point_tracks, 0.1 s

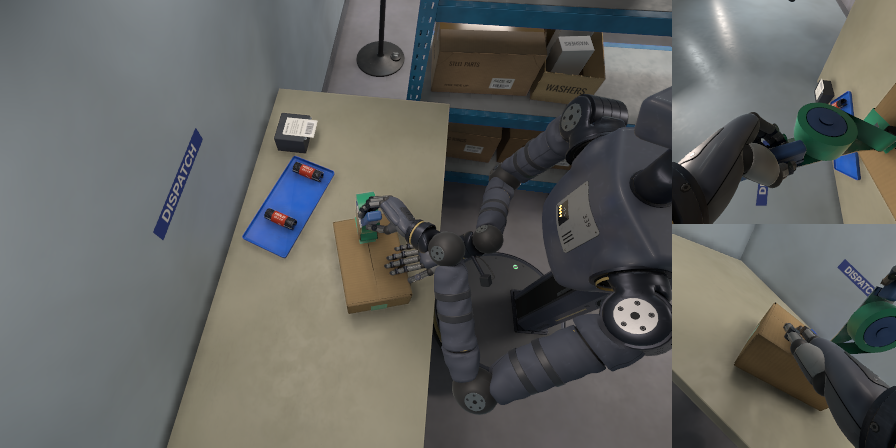R 244 136 1110, -21 43 88, -97 -1 -23, 29, tips 55 104 74, 27 143 97, 4 153 103, -18 145 98, -40 123 85. L 82 -11 940, -72 20 66, 14 98 -14, 16, tips 16 -30 124, 20 -61 125, 4 -61 124, -12 -55 121, -27 -58 109. Base. Camera 1164, -7 -42 -91
0: (437.5, 255.0, 1.005)
1: (426.8, 269.7, 1.116)
2: (411.2, 270.1, 1.104)
3: (0.055, 0.104, 0.074)
4: (0.027, 0.143, 0.097)
5: (0.004, 0.153, 0.103)
6: (-0.018, 0.145, 0.098)
7: (-0.040, 0.123, 0.085)
10: (409.9, 207.4, 0.861)
11: (369.4, 225.6, 0.938)
12: (367.2, 211.4, 0.943)
13: (0.016, -0.030, 0.124)
14: (0.020, -0.061, 0.125)
15: (0.004, -0.061, 0.124)
16: (-0.012, -0.055, 0.121)
17: (-0.027, -0.058, 0.109)
base: (0.000, 0.000, 0.000)

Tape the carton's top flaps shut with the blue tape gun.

0: (444.0, 253.2, 1.012)
1: (434.9, 267.6, 1.123)
2: (418.9, 268.5, 1.113)
3: (0.055, 0.103, 0.075)
5: (0.004, 0.153, 0.102)
6: (-0.018, 0.144, 0.098)
7: (-0.040, 0.122, 0.086)
10: (412.4, 218.4, 0.850)
11: (370.9, 233.1, 0.928)
12: (369.6, 224.8, 0.931)
13: (0.019, -0.063, 0.110)
14: (0.020, -0.041, 0.116)
15: (0.004, -0.050, 0.120)
16: (-0.012, -0.052, 0.120)
